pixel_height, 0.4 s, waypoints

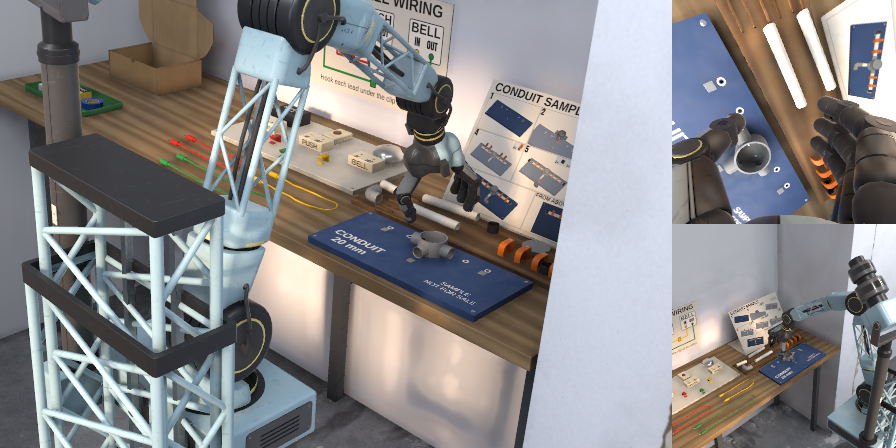R 254 806 1820, 22 93 31, 91 -31 29, 90, tips 0 -63 176, 30 50 178, 0 50 178, -30 50 178. Base. Camera 896, 2 43 90, 100 -5 0

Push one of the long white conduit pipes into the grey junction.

R439195093498488495467t500516500i500481500m500481500r500481500 B500500500
